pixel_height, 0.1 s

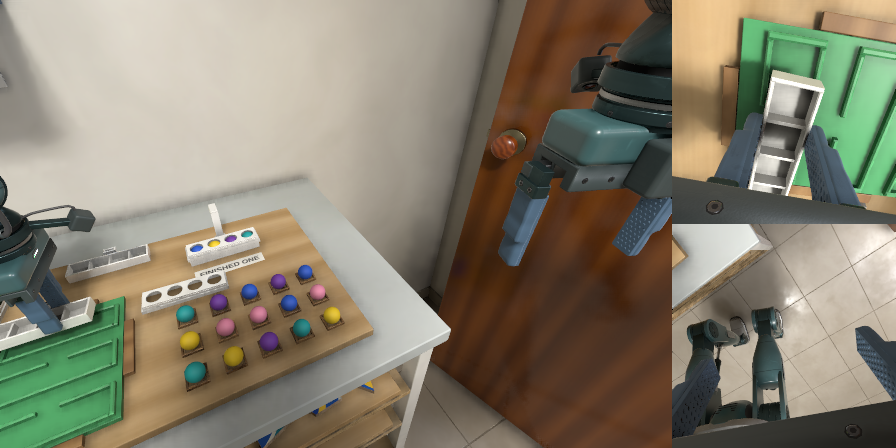R 222 193 235, 0 100 0, 99 0 12, 110. L -412 381 307, -1 100 0, 39 0 -92, 35. Base. Camera 448, 0 58 81, 100 0 0

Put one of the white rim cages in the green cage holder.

R571243256 L071310060500493499497 B500500500
